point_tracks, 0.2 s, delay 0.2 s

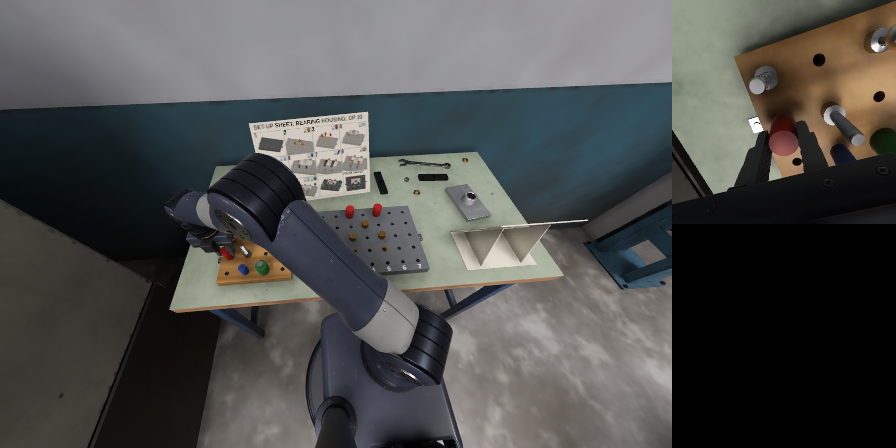R -349 87 711, 0 57 82, 100 -7 4, 30. Base. Head -5 55. Camera 695, 0 -57 -82
0: (207.1, 229.9, 0.612)
1: (216.9, 251.1, 0.710)
2: (232.9, 250.0, 0.712)
base: (0.000, 0.000, 0.000)
head: (-0.084, 0.960)

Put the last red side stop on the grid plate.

0: (204.5, 226.4, 0.600)
1: (219.6, 248.1, 0.698)
2: (226.1, 247.6, 0.699)
base: (0.000, 0.000, -0.001)
